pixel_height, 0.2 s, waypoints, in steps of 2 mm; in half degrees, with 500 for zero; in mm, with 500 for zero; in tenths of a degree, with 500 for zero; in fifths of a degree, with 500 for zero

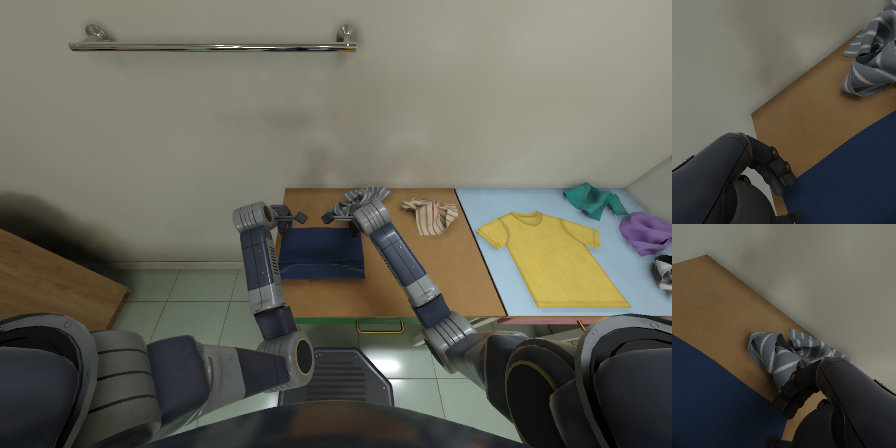R 59 616 415, -4 100 -2, -1 2 100, 23, tips 15 28 124, 24 65 126, 6 65 125, -10 40 66, -21 39 59. L -164 616 414, 4 100 -2, 0 -2 -100, 22, tips 15 -29 124, 24 -66 125, 6 -65 125, -10 -40 66, -21 -39 59. Base. Head 0 54. Camera 1447, 0 82 58, 100 0 0

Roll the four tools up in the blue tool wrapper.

R352228408502500501499t500499500i500501499m500500500r500500500l500500500 L287228408502500498501t500500500m500500500r500501500l500500500 B500500500 E499500
